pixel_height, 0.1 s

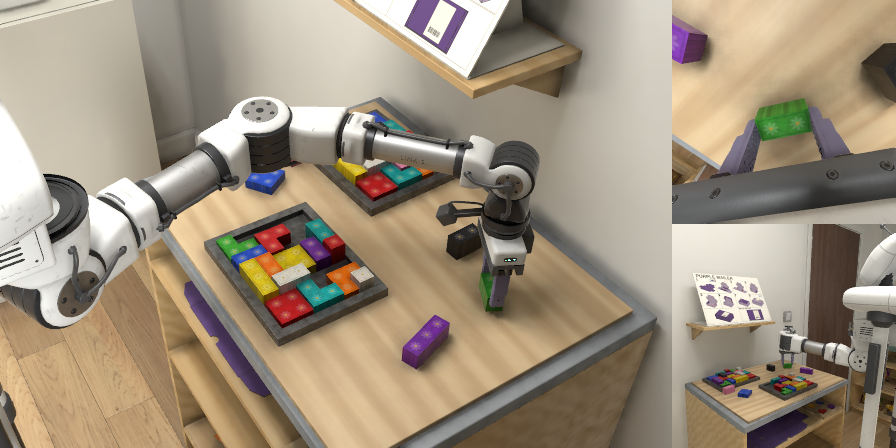R 246 905 903, 0 100 0, -6 0 100, 54. Base. Camera 953, 0 65 76, 100 0 0

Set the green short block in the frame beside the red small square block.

R483273067500508500489 B500500500
